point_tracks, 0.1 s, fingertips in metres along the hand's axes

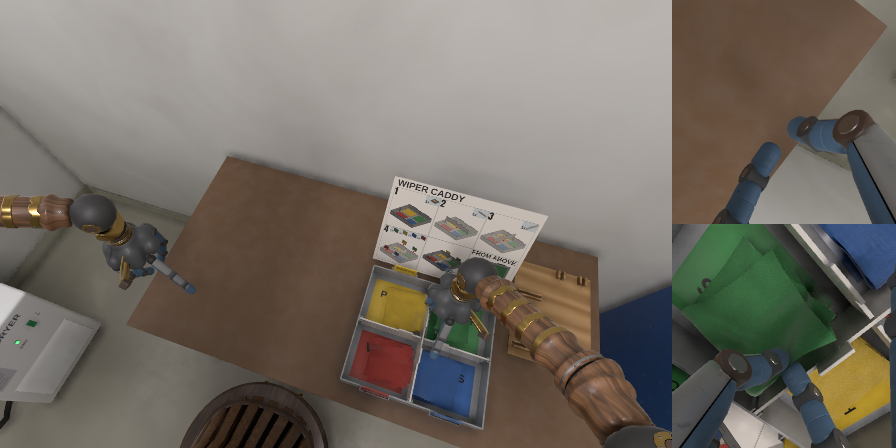R 302 248 1014, -1 48 88, -95 -27 14, 0, tips 0 -7 179, 124 0 174, 0 11 180, -123 0 175. L -503 112 987, -1 48 88, -53 74 -41, 16, tips 0 18 179, 146 0 158, 0 -18 179, -146 0 157. Base. Camera 1090, 0 -48 -88
0: (453.8, 297.8, 0.909)
1: (444.7, 311.3, 1.013)
2: (437.7, 309.2, 1.015)
3 thumb: (0.000, -0.007, 0.179)
4 index: (0.124, 0.000, 0.174)
5 middle: (0.000, 0.011, 0.180)
6 ring: (-0.123, 0.000, 0.175)
10: (131.8, 245.3, 0.882)
11: (148.4, 268.7, 0.980)
12: (158.0, 258.4, 0.994)
13 thumb: (0.000, 0.018, 0.179)
14 index: (0.146, 0.000, 0.158)
15 middle: (0.000, -0.018, 0.179)
16 ring: (-0.146, 0.000, 0.157)
base: (0.000, 0.000, 0.000)

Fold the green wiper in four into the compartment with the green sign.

0: (454.0, 298.2, 0.911)
1: (444.9, 311.7, 1.015)
2: (437.9, 309.5, 1.018)
3 thumb: (0.000, 0.023, 0.156)
4 index: (0.129, 0.000, 0.170)
5 middle: (0.000, -0.033, 0.143)
6 ring: (-0.130, 0.000, 0.170)
10: (131.8, 245.3, 0.882)
11: (148.5, 268.7, 0.980)
12: (158.1, 258.4, 0.994)
16 ring: (-0.145, 0.000, 0.158)
